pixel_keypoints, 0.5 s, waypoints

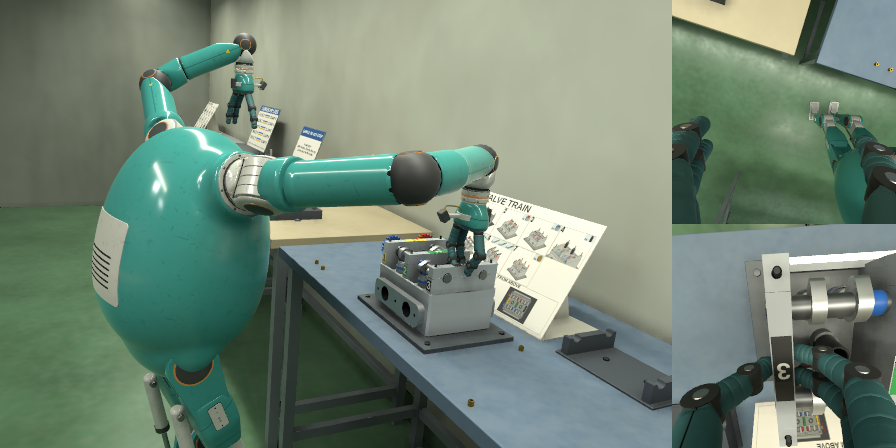R 282 94 1254, -9 97 24, -40 -26 88, 13, tips 0 -16 145, 12 14 146, -12 14 146. L -298 -326 1815, -7 97 24, 61 23 -76, 126, tips 0 75 145, 12 -74 147, -12 -74 147. Base. Camera 1400, 7 -97 -24

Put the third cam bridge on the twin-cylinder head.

R634484500628565505623561496t500501500i500499499m500499499 L408289500 B500500500
